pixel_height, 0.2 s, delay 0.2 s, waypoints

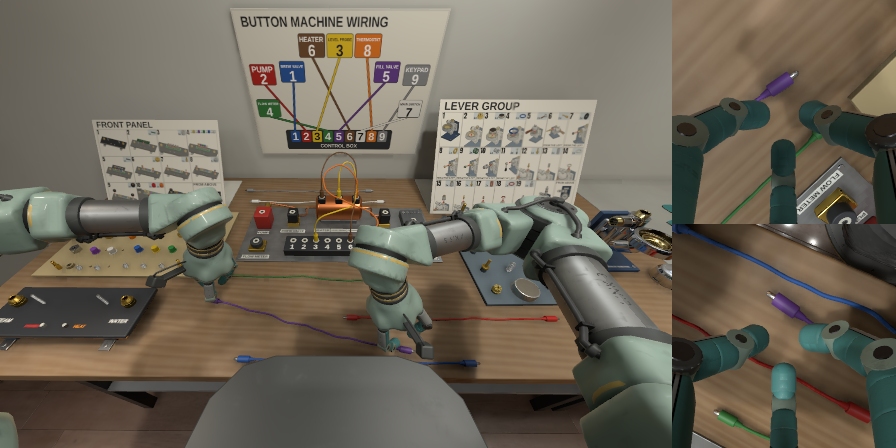R 129 480 202, 28 96 -5, -94 29 16, 24, tips 0 -20 146, 18 10 147, -17 10 147. L -283 474 307, -28 96 7, -93 -29 21, 24, tips 0 20 146, 17 -10 147, -17 -10 146. Base. Head 0 42. Camera 547, 0 68 73, 100 0 0

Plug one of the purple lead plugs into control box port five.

R398332067500500500501t500499501i500500500m500500500 L213286065500500500499t500498500i499500499m500500500 B500501500
